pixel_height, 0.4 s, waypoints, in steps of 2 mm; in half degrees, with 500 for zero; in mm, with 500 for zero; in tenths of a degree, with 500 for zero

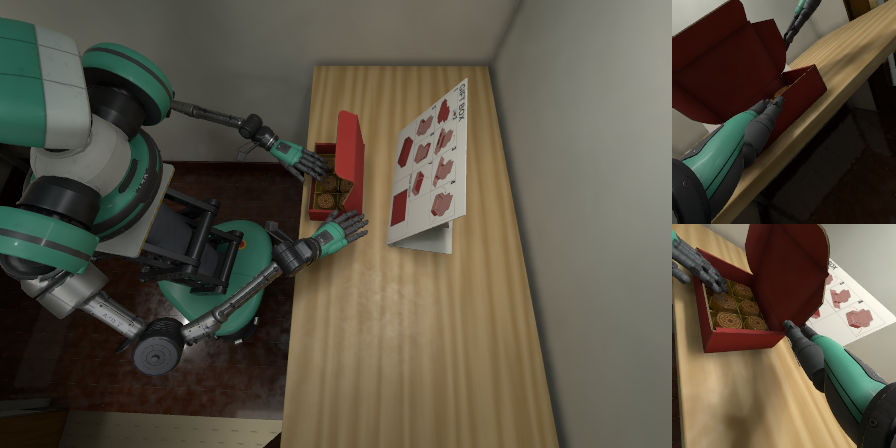R -33 902 342, 16 98 14, 72 -21 66, 28, tips 56 104 74, 25 143 97, 4 150 107, -18 145 98, -40 123 85. L -148 976 596, 30 93 -23, -84 37 39, 29, tips 55 -104 75, 27 -143 97, 5 -153 102, -17 -147 96, -40 -123 84. Base. Camera 1758, -3 92 40, 100 3 0

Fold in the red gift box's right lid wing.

R323229434500523500501t500500500i504500500m500503495r500499500l500500500 L299178386498500504501t500500500i500499500m499499498r499503503l501505506 B500500500
